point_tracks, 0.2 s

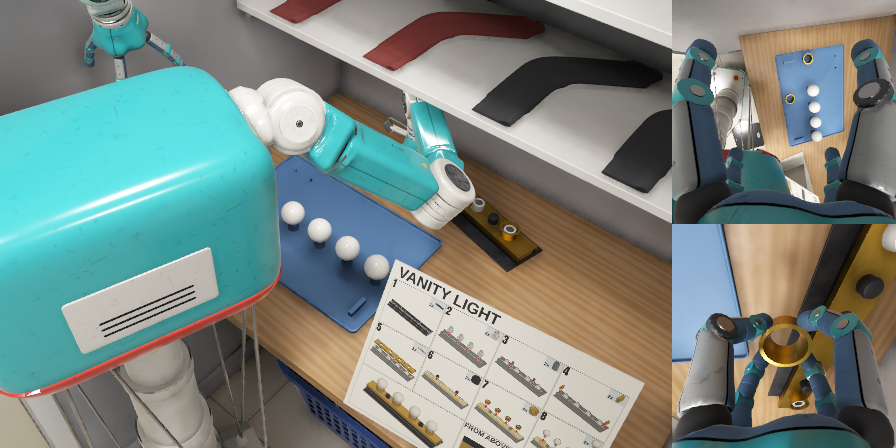R 189 -107 1540, 8 65 76, 99 -12 0, 34, tips 0 -22 123, 24 0 123, 0 26 123, -24 0 123. L -323 -258 1110, -2 36 93, 4 -93 36, 126, tips 0 73 123, 73 0 123, 0 -73 123, -73 0 123. Base. Camera 1157, 2 -68 -73
0: (420.4, 134.9, 1.449)
1: (407.7, 176.4, 1.540)
2: (431.9, 173.4, 1.540)
3: (0.000, -0.022, 0.123)
4: (0.024, 0.000, 0.123)
5: (0.000, 0.026, 0.123)
6: (-0.024, 0.000, 0.123)
10: (112.9, 14.8, 0.997)
11: (140.4, 24.7, 1.136)
12: (127.0, 102.0, 1.083)
13: (0.000, 0.073, 0.123)
14: (0.073, 0.000, 0.123)
15: (0.000, -0.073, 0.123)
16: (-0.073, 0.000, 0.123)
base: (0.000, 0.000, 0.000)

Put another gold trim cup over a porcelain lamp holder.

0: (439.4, 139.7, 1.449)
1: (427.7, 178.7, 1.543)
2: (445.7, 178.7, 1.539)
3: (0.000, -0.010, 0.118)
4: (0.009, 0.000, 0.116)
5: (0.000, 0.009, 0.116)
6: (-0.008, 0.000, 0.116)
10: (112.8, 14.7, 0.998)
11: (140.3, 24.7, 1.136)
12: (126.9, 101.9, 1.084)
